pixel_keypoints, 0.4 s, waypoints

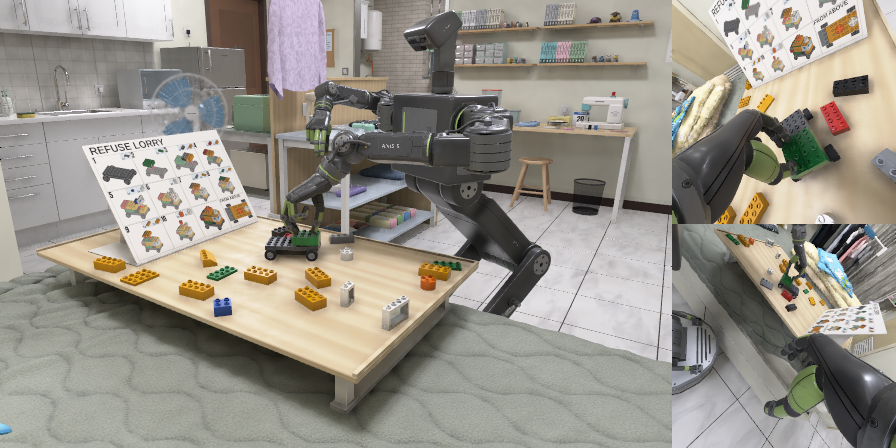R -44 -252 1671, 0 96 29, -22 28 -93, 76, tips 15 1 124, 24 93 126, 7 93 125, -10 40 66, -21 39 59. L -74 10 1146, -1 96 29, 100 2 -6, 28, tips 15 -25 125, 24 -69 125, 6 -68 125, -10 -40 66, -22 -39 60. Base. Camera 529, 0 -96 -29

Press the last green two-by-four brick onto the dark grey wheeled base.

R486337500490387498484393503t500500500i500500500m500500500r500500500l500500499 L469439504481513503458512504t501501499i500500500m500500500r500500500l500500500 B500500500
